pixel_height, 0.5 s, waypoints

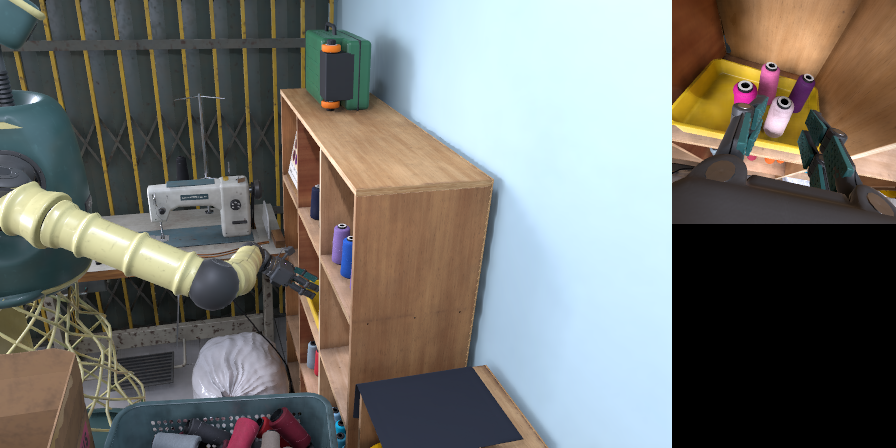R -65 957 1570, 81 56 16, 20 0 -98, 52. Base. Camera 1108, 1 42 91, 100 -2 0

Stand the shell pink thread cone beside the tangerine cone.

R328296103501500501510 B500500500
